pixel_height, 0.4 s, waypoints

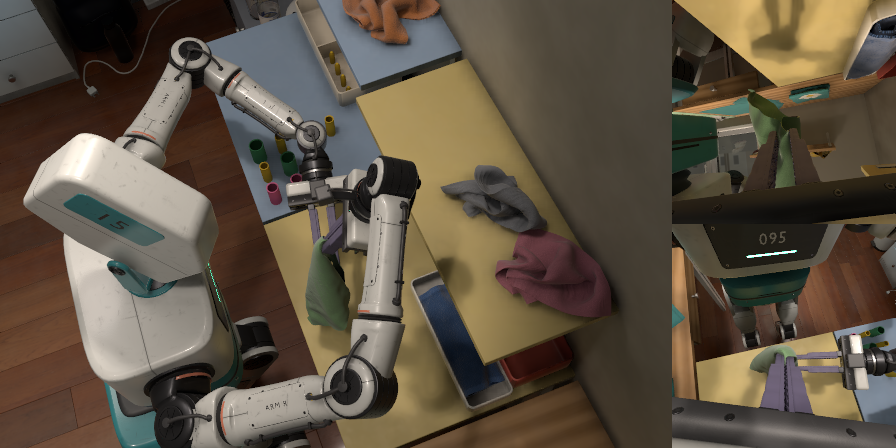R -109 1146 566, -44 90 4, 2 -4 100, 2. L -127 1319 615, 11 31 -94, 99 0 12, 18. Base. Camera 1515, -8 88 47, 100 9 0

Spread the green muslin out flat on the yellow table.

R329244369500500500498 L328260196500500500486 B500500500
